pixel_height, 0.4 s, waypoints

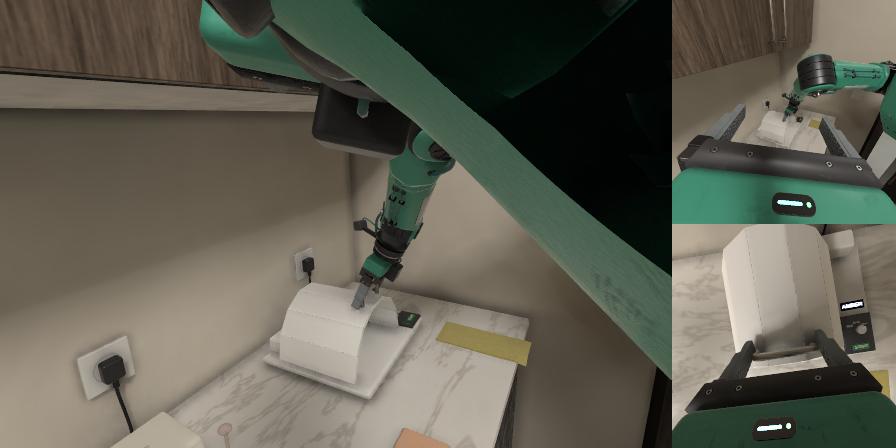R 51 384 796, -37 90 23, 51 -1 86, 89. L 24 -23 237, 5 13 99, 96 25 -9, 110. Camera 561, -1 25 97, 100 6 0

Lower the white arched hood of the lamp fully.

R367295173500500499494 L373088584500500500500
